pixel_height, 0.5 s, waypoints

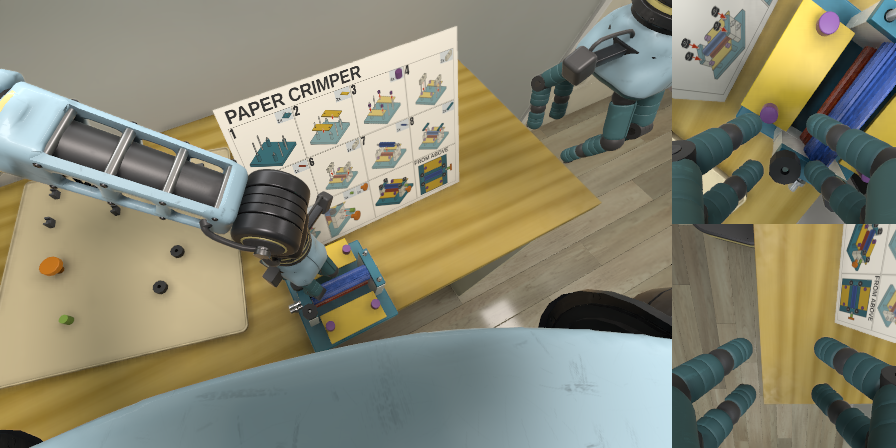R 273 296 275, 0 100 0, -45 0 89, 40, tips 19 -28 131, 19 28 131, -19 28 131, -19 -28 132. L -54 501 167, 4 100 6, 85 0 -53, 29, tips 19 22 131, 19 -22 131, -19 -22 131, -19 23 131. Base. Head -13 63. Camera 601, 0 89 45, 100 0 0

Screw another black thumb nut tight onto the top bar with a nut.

R565129305500500500499i500500500m500500500r500500500 L289272100501355501500t500500500i500500500m500500499r500500500 B500500500
